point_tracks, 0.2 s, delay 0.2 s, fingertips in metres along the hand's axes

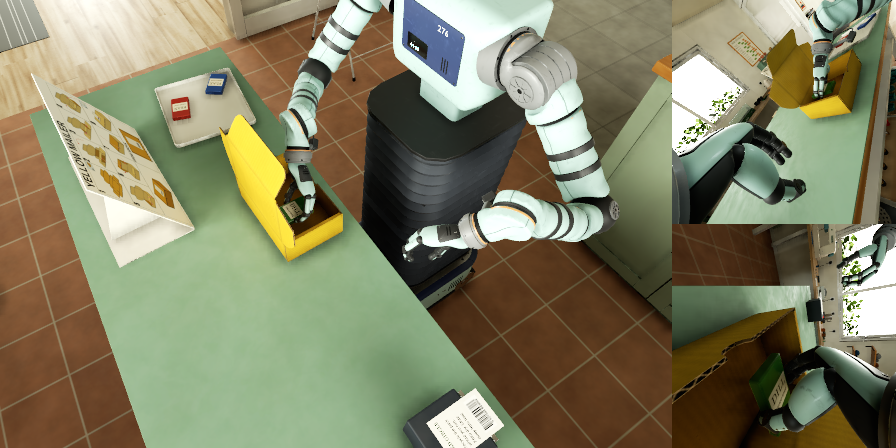R -101 -34 1104, -44 72 53, 55 69 -47, 47, tips 13 10 104, 18 69 105, 4 69 105. L 170 60 917, -20 55 81, 98 12 16, 31, tips 13 -17 104, 18 -61 106, 3 -61 105. Base. Camera 1775, -1 -56 -83
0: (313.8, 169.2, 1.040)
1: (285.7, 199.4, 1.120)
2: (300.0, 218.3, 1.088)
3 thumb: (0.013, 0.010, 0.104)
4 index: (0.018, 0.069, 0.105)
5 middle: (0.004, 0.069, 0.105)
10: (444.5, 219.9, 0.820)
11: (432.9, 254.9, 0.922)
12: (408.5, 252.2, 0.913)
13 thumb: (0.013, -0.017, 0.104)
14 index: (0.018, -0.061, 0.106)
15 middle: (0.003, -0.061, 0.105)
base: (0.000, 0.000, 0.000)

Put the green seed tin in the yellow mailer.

0: (314.3, 182.3, 1.078)
1: (288.5, 212.7, 1.154)
2: (299.3, 227.1, 1.129)
3 thumb: (0.015, 0.023, 0.102)
4 index: (0.018, 0.061, 0.104)
5 middle: (0.004, 0.064, 0.104)
10: (444.6, 219.9, 0.820)
11: (433.1, 254.9, 0.921)
12: (408.6, 252.2, 0.913)
14 index: (0.018, -0.061, 0.105)
